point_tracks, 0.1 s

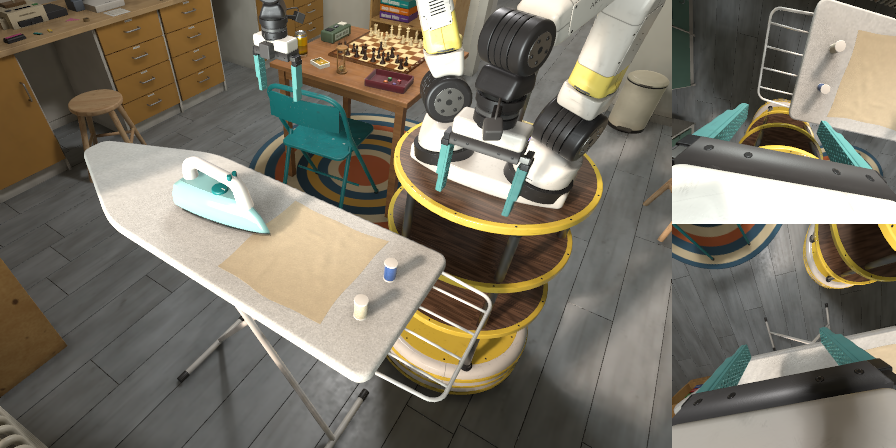R -152 -364 1174, 0 74 67, 82 38 -42, 110. L 241 -51 754, 0 74 67, -82 -38 42, 110. Camera 1609, 0 -74 -67
0: (274.8, 44.3, 1.093)
1: (261.0, 83.3, 1.201)
2: (297.8, 95.4, 1.147)
10: (489.4, 133.3, 0.673)
11: (438.5, 180.9, 0.782)
12: (509.8, 207.3, 0.727)

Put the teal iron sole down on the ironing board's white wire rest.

0: (274.6, 44.3, 1.093)
1: (260.9, 83.3, 1.201)
2: (297.6, 95.4, 1.147)
10: (489.3, 133.1, 0.673)
11: (438.3, 180.8, 0.781)
12: (509.7, 207.2, 0.726)
